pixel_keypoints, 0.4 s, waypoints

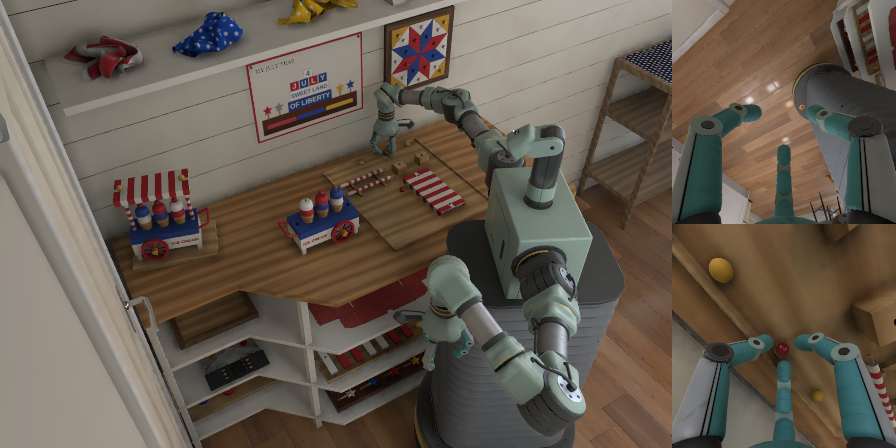R 188 -275 2291, 4 73 68, -53 59 -61, 31, tips 0 -23 146, 20 12 147, -20 12 146. L 225 278 1325, 4 73 68, -44 -60 67, 60, tips 0 38 147, 33 -18 146, -33 -19 147. Base. Camera 1395, -4 -73 -68

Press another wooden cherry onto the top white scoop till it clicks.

R549352501551388500546395503t500504500i496498500m503498500 L606637500591667502613711498t500500499i500500500m500501500 B500500500
